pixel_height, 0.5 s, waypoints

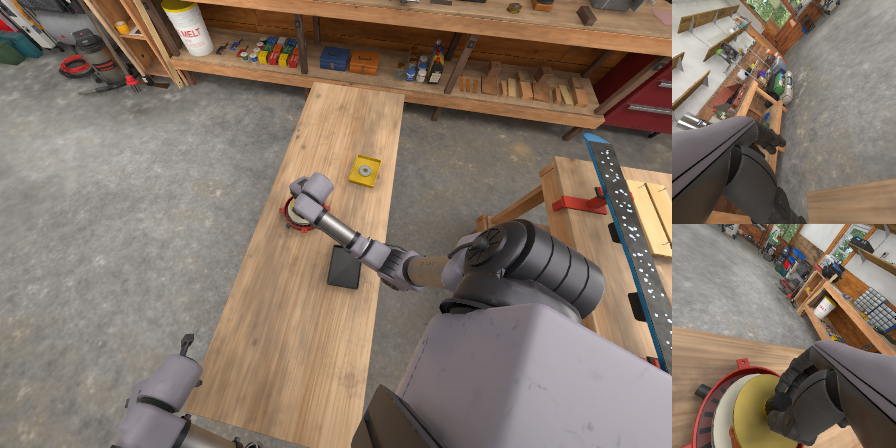R -128 737 427, 1 100 0, -65 1 76, 20, tips 16 30 124, 22 64 124, 5 65 125, -11 40 62, -27 38 56. L -406 672 -145, -4 97 -23, 97 9 21, 96, tips 15 12 123, 26 -105 124, 5 -106 125, -16 -106 122, -40 -102 103. Base. Camera 831, 0 91 41, 100 0 0

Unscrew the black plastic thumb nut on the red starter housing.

R302200094500362501485t500517494i500494498m500492497r500501496l500501497 L171388159500500500500t500500500 B500500500
